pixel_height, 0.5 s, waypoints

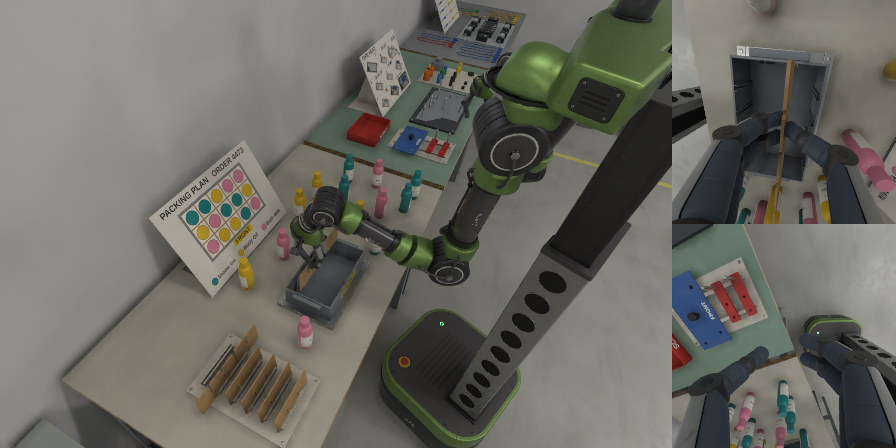R 558 769 1346, 0 100 0, 73 0 -68, 34, tips 0 -26 145, 12 25 147, -12 25 147. L -29 870 705, 11 99 -5, -89 12 44, 0, tips 0 7 144, 12 -7 146, -12 -7 146. Base. Camera 1018, 3 71 70, 100 -4 0

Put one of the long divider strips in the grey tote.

R473116248500500500501t500500500i500501500m500501500 L311262135496499502500t500483491i500515493m500515493 B500500500
